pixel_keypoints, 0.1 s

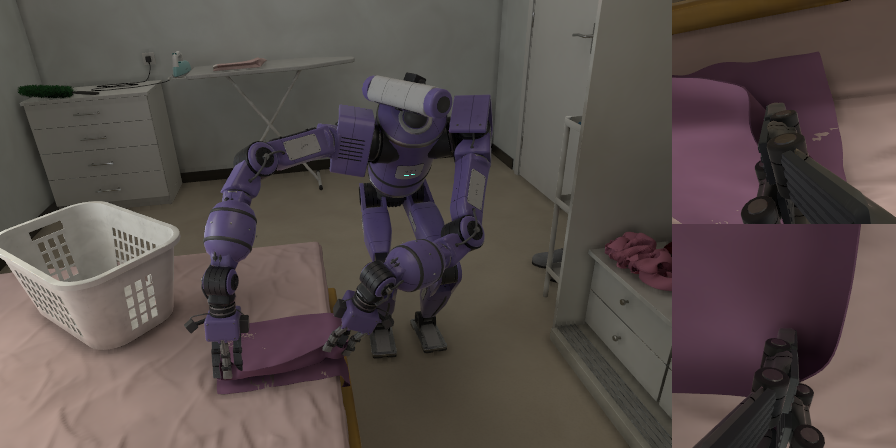R -276 376 1300, 1 96 26, 8 26 -96, 0. L 5 326 1339, -39 79 47, 10 55 -83, 0. Camera 1375, -7 -90 -43

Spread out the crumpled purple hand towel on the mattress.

R388654501392713504391722498 L518634501
